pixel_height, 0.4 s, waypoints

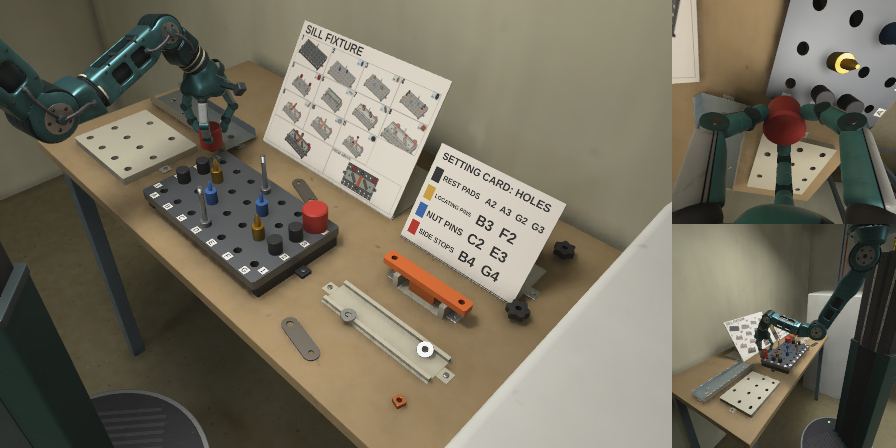R -267 663 1074, -1 100 -1, -84 -1 -54, 43, tips 0 -29 152, 26 15 152, -27 15 153. Base. Camera 776, 1 66 76, 100 -1 0

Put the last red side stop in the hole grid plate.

R231146106501515499485t500518493i481488491m522486489 B500500500
